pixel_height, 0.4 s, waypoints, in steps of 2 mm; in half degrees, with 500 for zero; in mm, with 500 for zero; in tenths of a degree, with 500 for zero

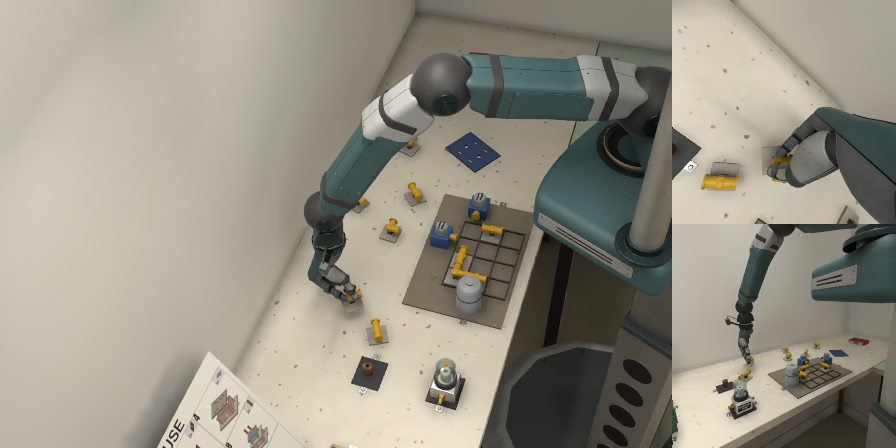R -109 1458 1016, 55 80 -24, -73 60 32, 4, tips 15 33 125, 15 60 126, 6 44 68. Base. Camera 2315, -7 77 64, 100 9 0

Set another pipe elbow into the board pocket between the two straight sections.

R367279433500437499496t501509498i501492497m500501497 B500500500
